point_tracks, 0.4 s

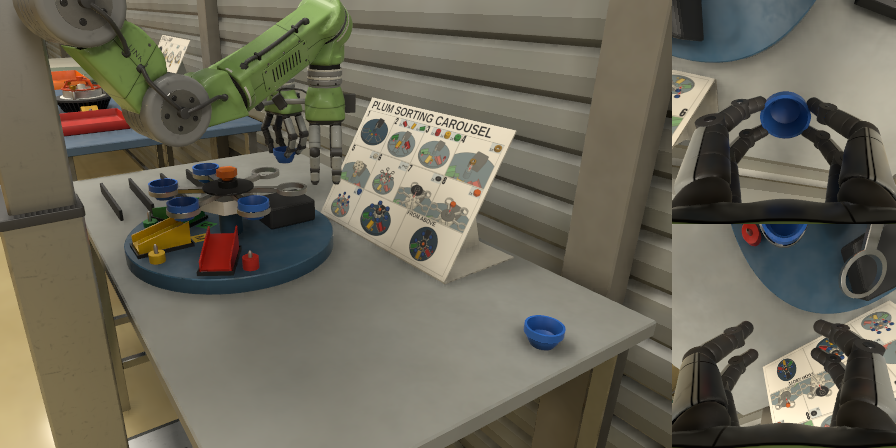R -19 -99 991, 0 92 39, -4 -39 92, 66, tips 19 -41 147, 18 41 147, -18 41 146, -18 -41 146. L -127 -188 1373, 1 92 40, -71 -27 65, 43, tips 19 32 146, 18 -27 146, -18 -25 145, -18 29 146. Base. Camera 489, 0 -92 -39
0: (323.8, 101.5, 0.944)
1: (324.8, 175.6, 0.951)
2: (323.9, 161.6, 1.031)
3: (0.019, -0.041, 0.147)
4: (0.018, 0.041, 0.147)
5: (-0.018, 0.041, 0.146)
6: (-0.018, -0.041, 0.146)
10: (282.2, 100.0, 1.325)
11: (276.5, 145.9, 1.394)
12: (292.8, 150.5, 1.353)
13: (0.019, 0.032, 0.146)
14: (0.018, -0.027, 0.146)
15: (-0.018, -0.025, 0.145)
16: (-0.018, 0.029, 0.146)
base: (0.000, 0.000, 0.000)

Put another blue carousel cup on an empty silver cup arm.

0: (323.8, 101.4, 0.945)
1: (324.8, 175.5, 0.951)
2: (323.9, 161.5, 1.031)
3: (0.019, -0.042, 0.147)
10: (269.8, 92.3, 1.204)
11: (264.1, 144.2, 1.262)
12: (280.6, 147.0, 1.238)
13: (0.018, 0.026, 0.145)
14: (0.018, -0.013, 0.142)
15: (-0.018, -0.014, 0.142)
16: (-0.018, 0.013, 0.142)
